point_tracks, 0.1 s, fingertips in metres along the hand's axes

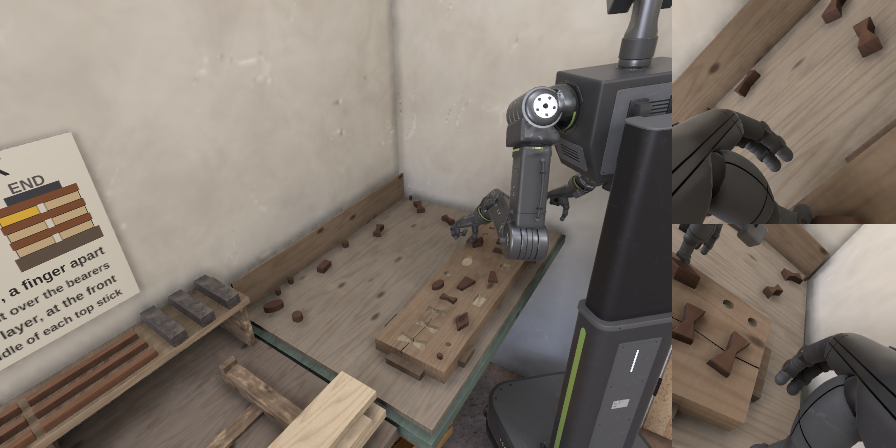R 713 -32 1325, 9 86 51, -59 -37 72, 50, tips 13 8 104, 20 70 105, 5 71 106, -9 34 56, -18 33 50. L 451 50 1404, 6 85 52, 77 29 -57, 38, tips 13 -19 103, 20 -70 105, 5 -70 105, -8 -34 55, -18 -33 50. Base. Camera 837, -11 -87 -47
0: (558.7, 180.1, 1.264)
1: (562.4, 217.2, 1.300)
2: (541.5, 209.7, 1.351)
3 thumb: (0.013, 0.008, 0.104)
4 index: (0.020, 0.070, 0.105)
5 middle: (0.005, 0.071, 0.106)
6 ring: (-0.009, 0.034, 0.056)
7 little: (-0.018, 0.033, 0.050)
10: (468.3, 207.4, 1.342)
11: (472.6, 240.1, 1.388)
12: (456.7, 234.9, 1.421)
13 thumb: (0.013, -0.019, 0.103)
14 index: (0.020, -0.070, 0.105)
15 middle: (0.005, -0.070, 0.105)
16 ring: (-0.008, -0.034, 0.055)
17 little: (-0.018, -0.033, 0.050)
base: (0.000, 0.000, 0.000)

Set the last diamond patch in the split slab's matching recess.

0: (559.0, 180.1, 1.264)
1: (562.6, 217.2, 1.300)
2: (541.7, 209.6, 1.351)
3 thumb: (0.013, 0.008, 0.105)
4 index: (0.020, 0.071, 0.105)
10: (470.6, 207.0, 1.338)
11: (478.1, 240.9, 1.377)
12: (455.6, 233.7, 1.424)
13 thumb: (0.021, 0.004, 0.101)
15 middle: (0.005, -0.071, 0.105)
16 ring: (-0.008, -0.034, 0.056)
17 little: (-0.018, -0.033, 0.049)
